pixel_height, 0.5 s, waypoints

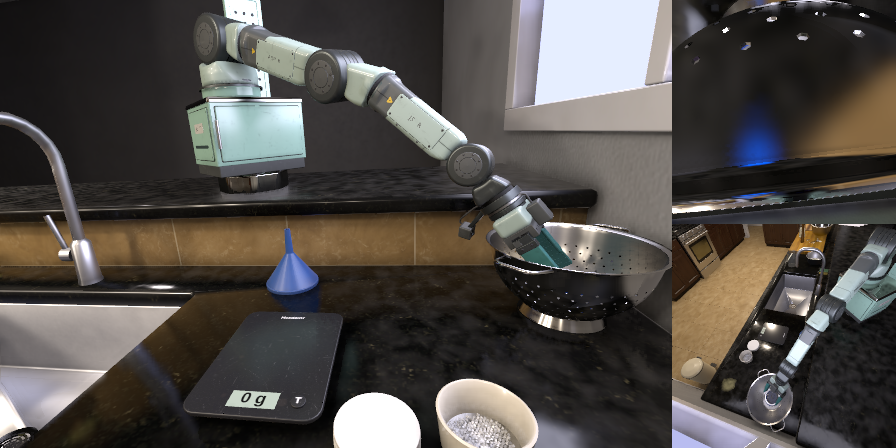R 349 238 491, 53 77 -37, 57 0 82, 83. Camera 315, -2 27 96, 100 6 0

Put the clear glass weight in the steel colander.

R554256099500500500499
